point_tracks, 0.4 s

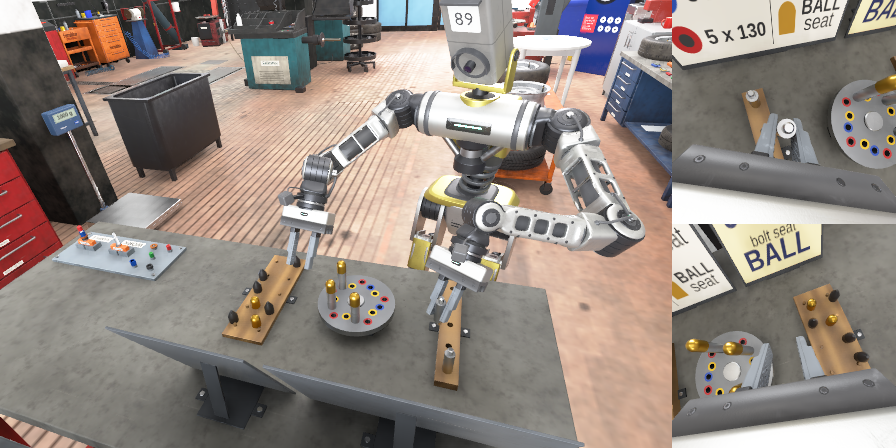R -81 84 847, -19 98 3, -91 -19 37, 35. L 203 175 747, -36 92 14, -70 -37 61, 19. Base. Camera 680, -5 -83 -56
0: (309.0, 208.0, 0.843)
1: (309.7, 263.3, 0.836)
2: (288.3, 257.8, 0.857)
10: (462.6, 256.1, 0.730)
11: (429.3, 306.2, 0.759)
12: (446.5, 316.4, 0.735)
base: (0.000, 0.000, 0.000)

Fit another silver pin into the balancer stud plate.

0: (275.1, 224.7, 0.864)
1: (273.0, 278.8, 0.855)
2: (254.6, 272.8, 0.876)
10: (424.8, 238.7, 0.754)
11: (394.1, 287.0, 0.785)
12: (400.8, 292.4, 0.771)
